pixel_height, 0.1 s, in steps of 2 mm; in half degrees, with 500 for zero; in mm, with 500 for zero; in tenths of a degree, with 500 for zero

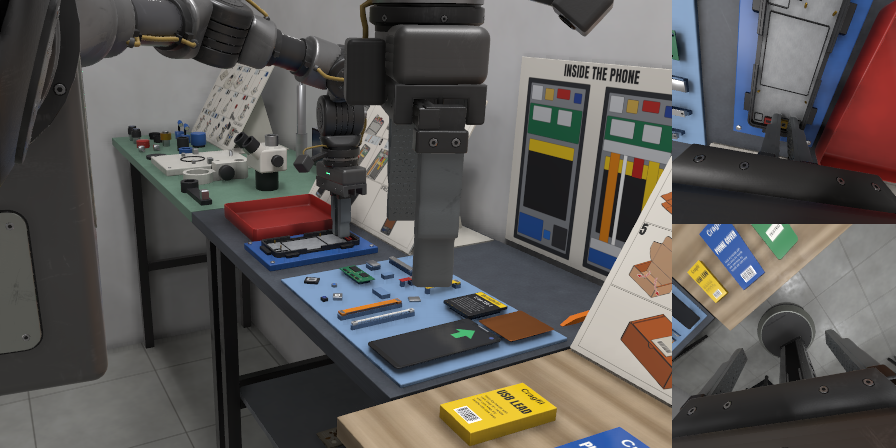R 50 127 389, 0 100 0, 4 0 -100, 110. L 13 378 1158, 2 100 -4, -45 5 89, 11. Base. Camera 1188, 0 30 95, 100 -1 0

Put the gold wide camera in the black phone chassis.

R414228531 L340228405500500500503 B500500500
